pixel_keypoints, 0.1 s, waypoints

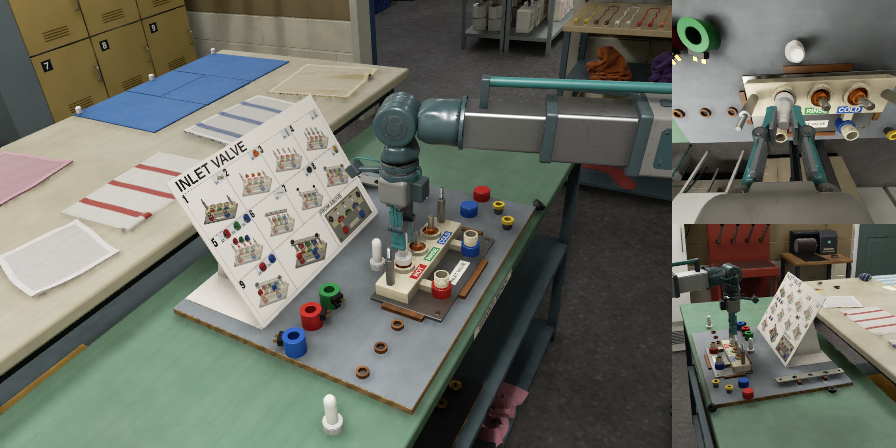R 119 25 1036, 9 84 54, 53 -50 68, 17. Camera 709, -9 -84 -54

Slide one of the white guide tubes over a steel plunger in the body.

R563435501561528504568515499
